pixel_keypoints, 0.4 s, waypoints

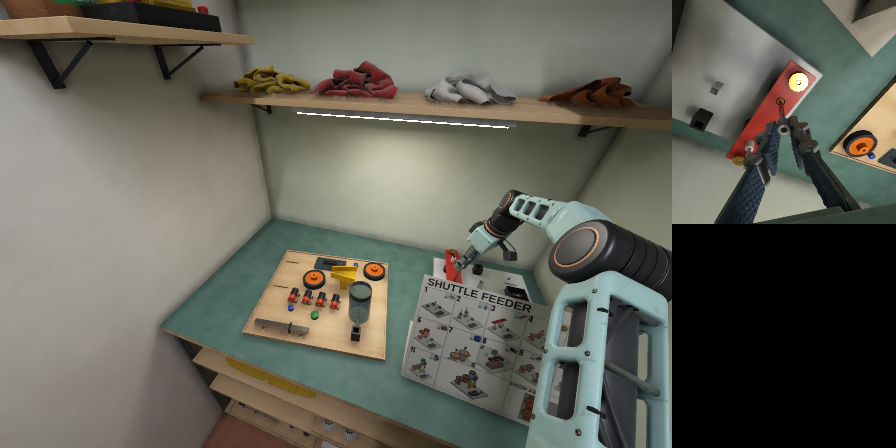R 431 137 842, -14 66 74, -86 28 -42, 16. Base. Camera 755, 0 -83 -56

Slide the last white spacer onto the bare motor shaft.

R643529504626559500622562508 B500500500
